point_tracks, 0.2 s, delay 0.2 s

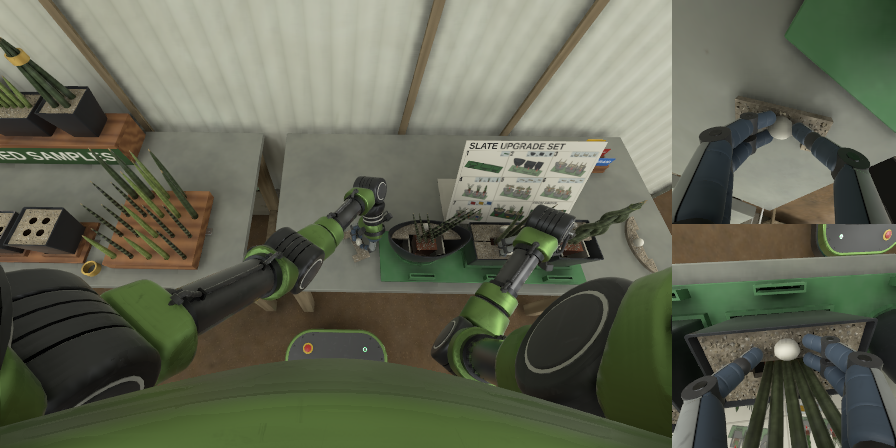R 528 77 865, -8 33 94, -100 -1 -8, 44, tips 0 -32 145, 12 28 147, -12 29 147. L 83 60 982, -21 43 88, 49 82 -29, 18, tips 0 17 145, 12 -17 146, -12 -19 146. Base. Camera 942, 0 -43 -90
0: (542.7, 237.1, 0.752)
1: (522.4, 248.8, 0.868)
2: (502.2, 248.7, 0.862)
3: (0.000, -0.032, 0.145)
4: (0.012, 0.028, 0.147)
5: (-0.012, 0.029, 0.147)
10: (370.5, 225.5, 0.877)
11: (362.3, 245.3, 0.977)
12: (356.6, 236.0, 0.988)
13: (0.000, 0.017, 0.145)
14: (0.012, -0.017, 0.146)
15: (-0.012, -0.019, 0.146)
base: (0.000, 0.000, 0.000)

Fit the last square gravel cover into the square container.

0: (545.0, 236.9, 0.744)
1: (523.7, 248.7, 0.859)
2: (504.0, 248.6, 0.854)
3: (0.000, -0.030, 0.147)
10: (370.6, 223.9, 0.866)
11: (360.8, 241.7, 0.969)
12: (357.7, 236.3, 0.975)
13: (0.000, 0.004, 0.140)
14: (0.012, -0.007, 0.143)
15: (-0.012, -0.009, 0.143)
